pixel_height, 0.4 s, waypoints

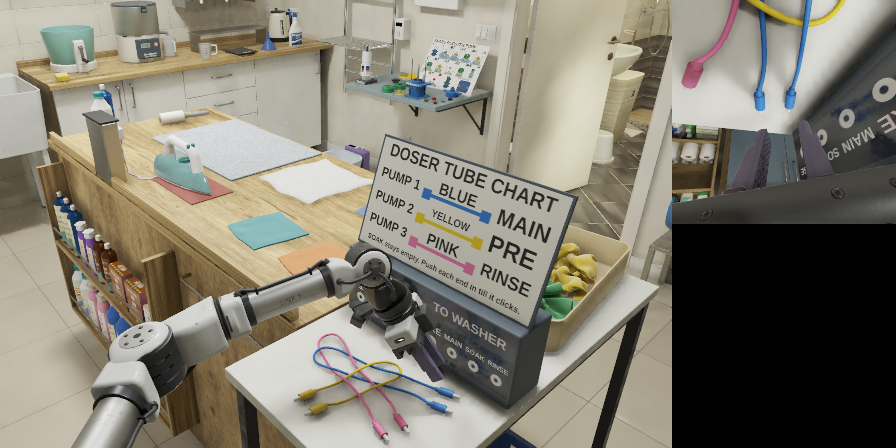R 172 663 761, 54 83 -14, 23 1 97, 30. Camera 736, 0 45 89, 100 0 0

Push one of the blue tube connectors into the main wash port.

R445369059504516507501
